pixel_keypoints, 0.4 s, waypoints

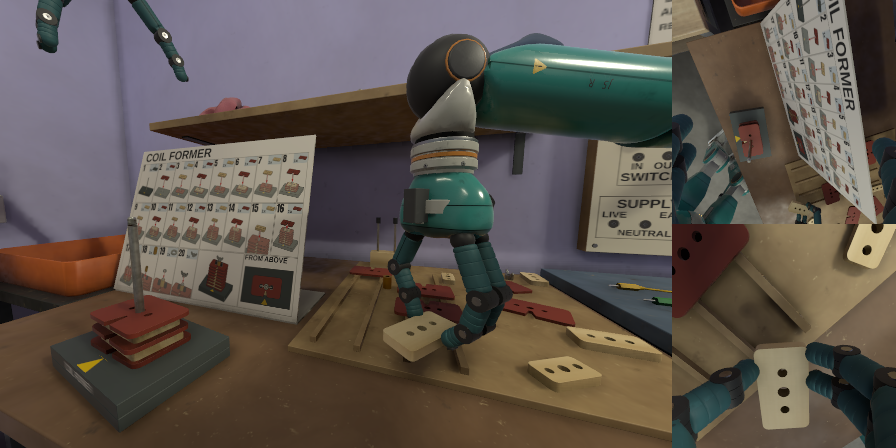R 105 98 234, 0 100 8, 51 7 -86, 33, tips 0 -27 145, 12 23 146, -12 23 146. L -319 -252 338, 4 97 24, 59 -22 77, 126, tips 0 75 145, 12 -74 147, -12 -74 147. Base. Head -3 6. Camera 182, 0 -100 -10

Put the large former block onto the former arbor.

R493390493491558476494574507t500521493i500482494m500482495 L266119500344272500212218500 B500500500 E500501
